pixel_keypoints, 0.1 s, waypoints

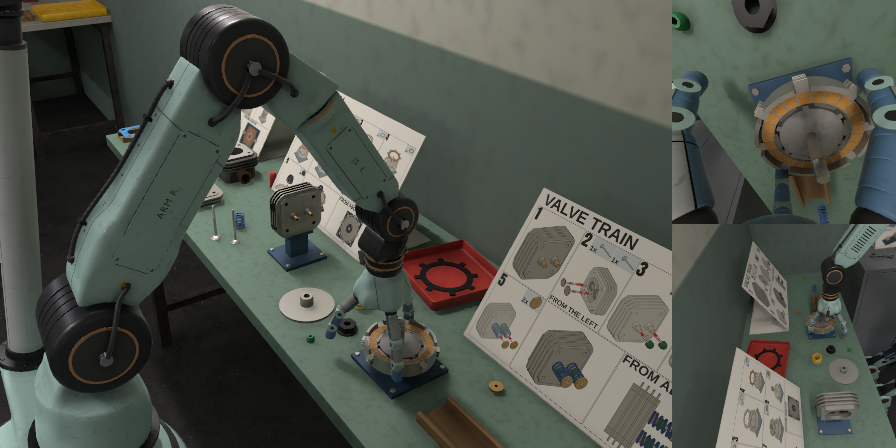R 75 198 1097, 0 87 50, 97 12 -19, 142, tips 0 -86 144, 74 39 145, -74 39 145. Base. Camera 769, 1 -87 -50

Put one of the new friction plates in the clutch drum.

R546586500497662500590683500t500498499i502506498m497506498 B499500500
